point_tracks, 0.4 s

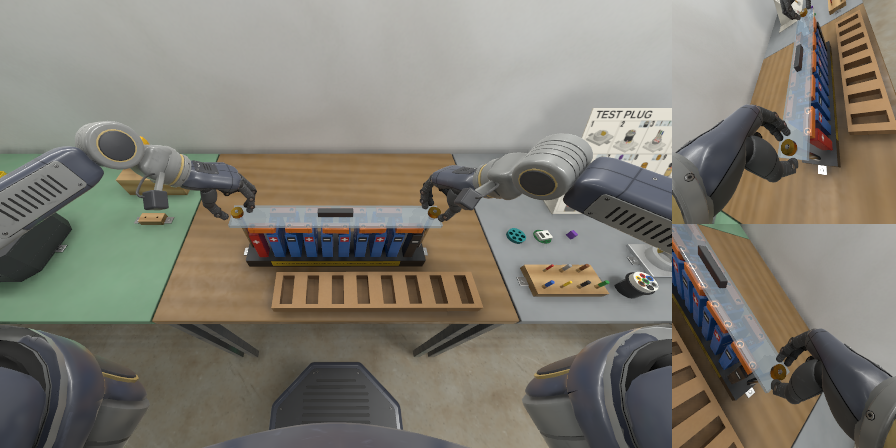R 222 -33 561, 0 58 82, -47 -72 51, 29, tips 15 25 124, 24 68 125, 6 69 125, -10 40 66, -21 39 59. L -223 -31 561, 0 58 82, -87 41 -28, 37, tips 16 -20 124, 24 -73 126, 6 -72 126, -10 -40 66, -21 -39 60. Base. Head 0 54. Camera 627, 0 -58 -81
0: (455.3, 167.7, 0.463)
1: (442.0, 216.1, 0.548)
2: (427.2, 201.0, 0.573)
3: (0.015, 0.025, 0.124)
4: (0.024, 0.068, 0.125)
5: (0.006, 0.069, 0.125)
6: (-0.010, 0.040, 0.066)
7: (-0.021, 0.039, 0.059)
10: (213.6, 168.5, 0.463)
11: (222.3, 214.1, 0.553)
12: (247.5, 204.0, 0.570)
13: (0.016, -0.020, 0.124)
14: (0.024, -0.073, 0.126)
15: (0.006, -0.072, 0.126)
16: (-0.010, -0.040, 0.066)
17: (-0.021, -0.039, 0.060)
base: (0.000, 0.000, 0.000)
head: (-0.001, 0.949)

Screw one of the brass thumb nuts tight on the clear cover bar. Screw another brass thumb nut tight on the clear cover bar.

0: (454.8, 168.1, 0.464)
1: (440.8, 215.2, 0.551)
2: (428.2, 202.6, 0.572)
4: (0.024, 0.058, 0.126)
5: (0.006, 0.063, 0.125)
7: (-0.021, 0.039, 0.060)
10: (213.6, 168.5, 0.463)
11: (222.2, 214.2, 0.553)
12: (247.6, 204.0, 0.570)
13: (0.015, -0.020, 0.124)
14: (0.023, -0.073, 0.125)
15: (0.005, -0.072, 0.126)
